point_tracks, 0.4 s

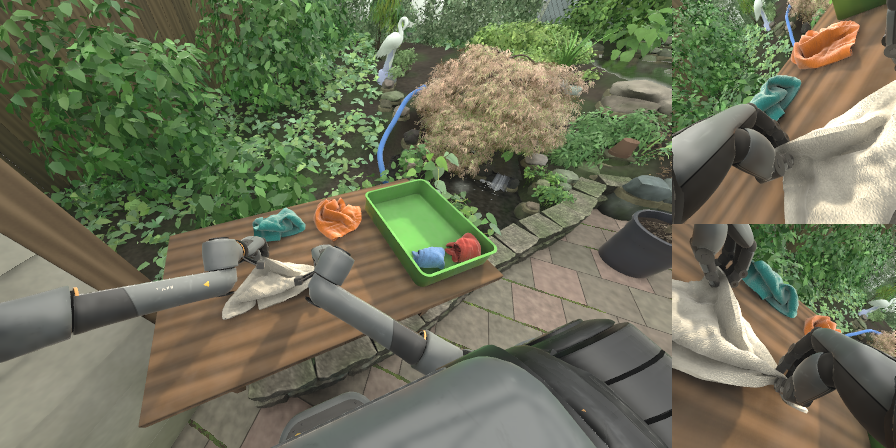R -47 149 717, 0 67 74, -27 -71 65, 2, tips 18 41 122, 25 61 124, 6 59 124, -13 55 121. L -246 123 744, 0 67 75, -12 74 -66, 2, tips 18 -41 122, 25 -60 124, 6 -60 124, -13 -53 121. Base. Camera 681, 0 -68 -73
0: (318.4, 247.5, 0.628)
1: (321.1, 272.6, 0.709)
2: (319.5, 266.7, 0.724)
3: (0.018, 0.041, 0.122)
4: (0.025, 0.061, 0.124)
5: (0.006, 0.059, 0.124)
6: (-0.013, 0.055, 0.121)
10: (250.9, 237.6, 0.654)
11: (259.8, 262.8, 0.736)
12: (262.0, 257.2, 0.751)
13: (0.018, -0.041, 0.122)
14: (0.025, -0.060, 0.124)
15: (0.006, -0.060, 0.124)
16: (-0.013, -0.053, 0.121)
base: (0.000, 0.000, 0.000)

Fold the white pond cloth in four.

0: (317.8, 242.1, 0.618)
1: (320.7, 267.9, 0.700)
2: (319.0, 262.7, 0.713)
3: (0.020, 0.060, 0.114)
4: (0.024, 0.046, 0.119)
5: (0.006, 0.053, 0.121)
10: (248.1, 234.9, 0.637)
11: (257.8, 260.7, 0.720)
12: (259.7, 255.5, 0.733)
13: (0.020, -0.060, 0.113)
14: (0.024, -0.045, 0.119)
15: (0.006, -0.054, 0.122)
16: (-0.013, -0.054, 0.121)
